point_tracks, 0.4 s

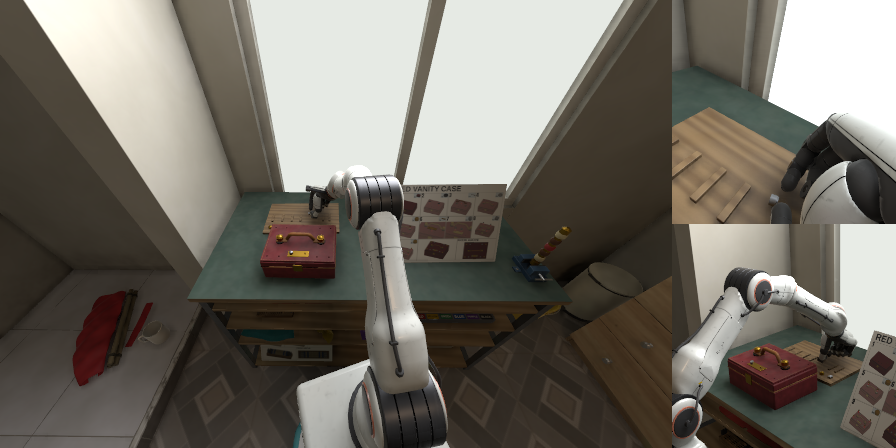R -118 -54 1073, -36 72 59, -20 -68 71, 5, tips 24 47 155, 25 86 157, 9 62 105, -14 57 94, -30 56 85. Base. Camera 709, 0 -74 -68
0: (318.3, 191.6, 1.002)
1: (310.6, 213.5, 1.064)
2: (310.0, 210.1, 1.082)
3: (0.024, 0.047, 0.155)
4: (0.025, 0.086, 0.157)
5: (0.009, 0.062, 0.105)
6: (-0.014, 0.057, 0.094)
7: (-0.030, 0.056, 0.085)
base: (0.000, 0.000, 0.000)

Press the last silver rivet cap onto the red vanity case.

0: (318.4, 191.9, 1.003)
1: (310.2, 213.6, 1.065)
2: (309.6, 210.1, 1.083)
7: (-0.030, 0.056, 0.084)
